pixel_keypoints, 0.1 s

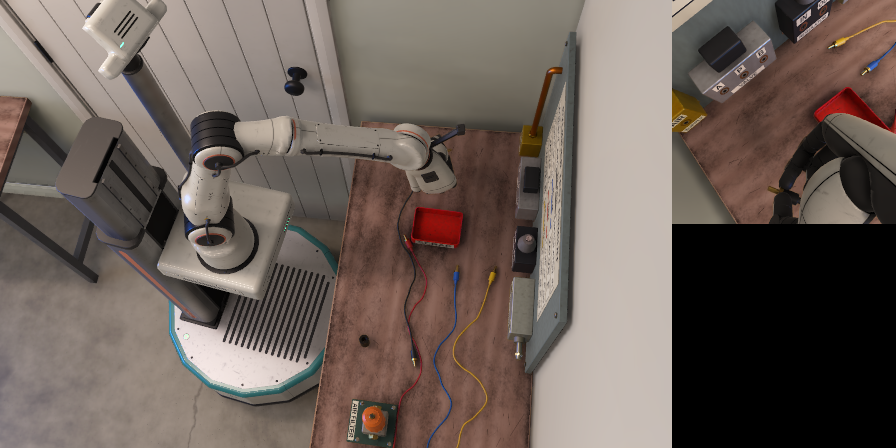R 273 -181 1810, 19 -48 86, 37 85 39, 0, tips 24 51 155, 26 78 157, 9 64 89, -14 61 80, -31 59 73. Base. Camera 1739, -11 -39 -92

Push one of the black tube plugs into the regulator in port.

R611404506616375507618391507t504521489i504480488m500500500r499500500l501500501 B500500500
